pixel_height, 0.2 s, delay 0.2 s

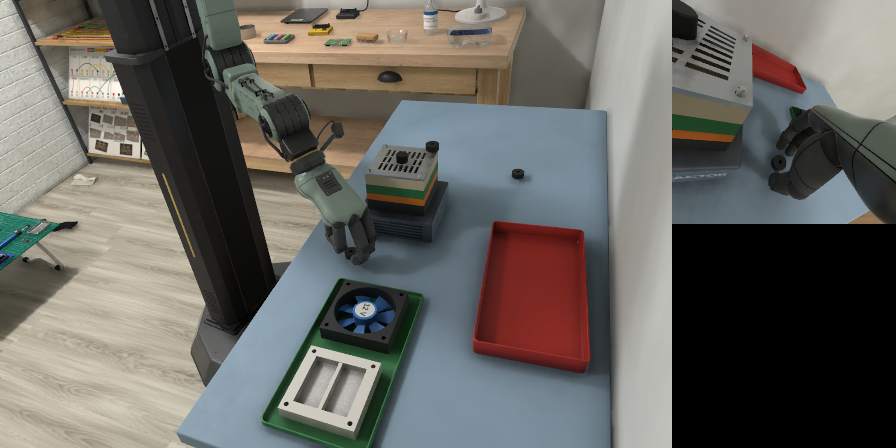R -44 596 727, 0 100 0, 58 0 -81, 39, tips 20 27 149, 31 85 150, 9 85 150, -14 49 79. Camera 623, -7 60 80, 99 12 0

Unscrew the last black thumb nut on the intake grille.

R346217092500501500499t500500500i500500500m500500500r500500500
